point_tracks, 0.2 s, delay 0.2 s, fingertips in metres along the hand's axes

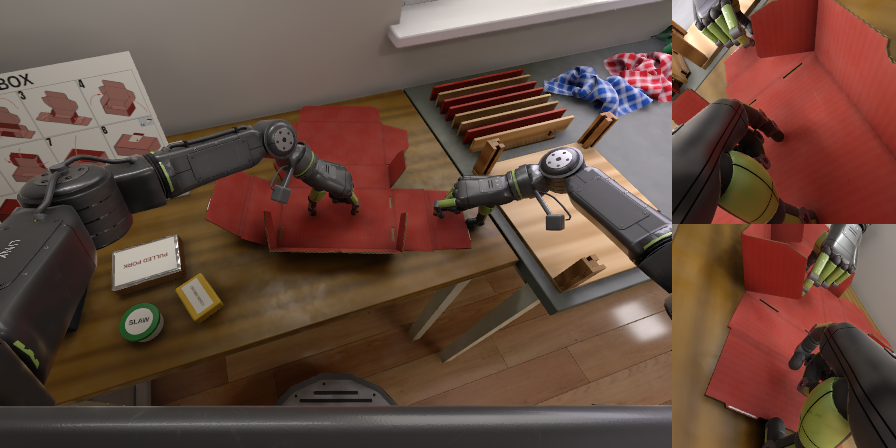R 256 -7 718, -22 51 83, -97 -23 -12, 33, tips 15 13 108, 16 78 108, 6 44 74, -10 40 66, -21 39 60. L -4 -29 722, 0 54 84, -100 0 1, 52, tips 16 0 125, 15 -90 125, 6 -43 73, -10 -40 64, -21 -39 59. Base. Head 0 57. Camera 1408, 0 -54 -84
0: (483.8, 187.3, 0.618)
1: (462.0, 222.6, 0.721)
2: (439.9, 217.2, 0.715)
3 thumb: (0.015, 0.013, 0.108)
4 index: (0.016, 0.078, 0.108)
5 middle: (0.006, 0.044, 0.074)
6 ring: (-0.010, 0.040, 0.066)
7 little: (-0.021, 0.039, 0.060)
10: (332.8, 173.8, 0.620)
11: (317.2, 209.6, 0.722)
12: (349.5, 209.8, 0.721)
13 thumb: (0.016, 0.000, 0.125)
14 index: (0.015, -0.090, 0.125)
15 middle: (0.006, -0.043, 0.073)
16 ring: (-0.010, -0.040, 0.064)
17 little: (-0.021, -0.039, 0.059)
base: (0.000, 0.000, 0.000)
head: (-0.002, 0.999)

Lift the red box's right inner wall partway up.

0: (486.1, 176.8, 0.593)
1: (455.3, 213.5, 0.695)
2: (439.9, 208.7, 0.688)
3 thumb: (0.015, 0.018, 0.107)
6 ring: (-0.010, 0.040, 0.067)
10: (332.9, 179.5, 0.631)
11: (315.5, 213.9, 0.732)
12: (348.7, 214.7, 0.733)
13 thumb: (0.015, 0.001, 0.124)
14 index: (0.015, -0.095, 0.125)
